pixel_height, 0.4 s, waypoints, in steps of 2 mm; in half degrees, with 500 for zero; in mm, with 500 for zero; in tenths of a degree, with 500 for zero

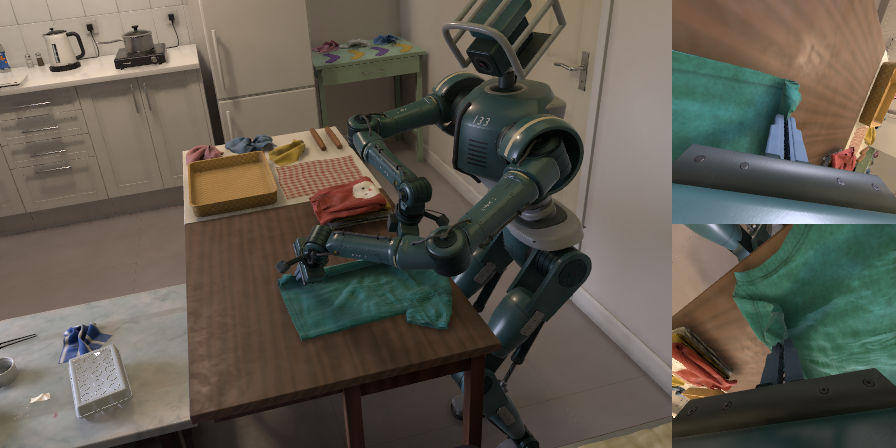R 97 799 1312, -19 92 33, -1 34 -94, 4. L -165 837 1278, -34 77 54, -22 -62 75, 4. Base. Camera 1656, -4 48 88, 100 9 0

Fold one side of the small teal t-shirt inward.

R401258416506509501502 L300278406513502503496 B500500500
